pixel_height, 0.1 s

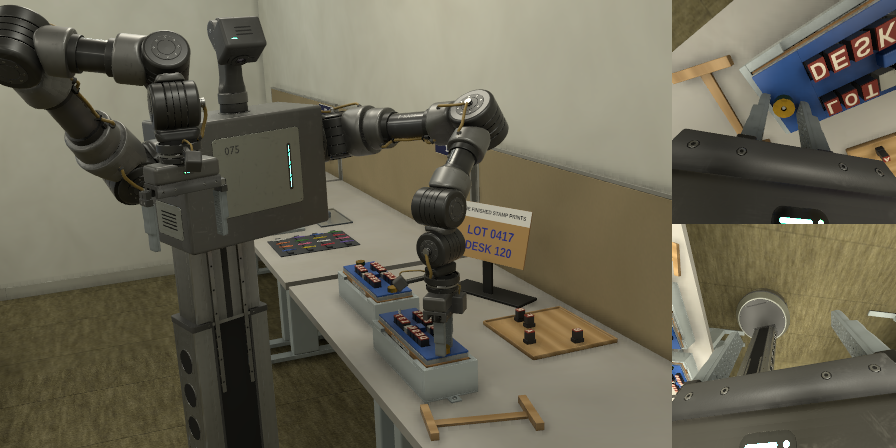R -257 321 1198, 0 100 0, -79 0 -61, 110. L 176 648 1441, 0 100 0, 42 0 91, 34. Base. Camera 750, -2 26 97, 100 6 0

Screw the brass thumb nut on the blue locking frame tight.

R188234429 L443344102500480500505 B500500500
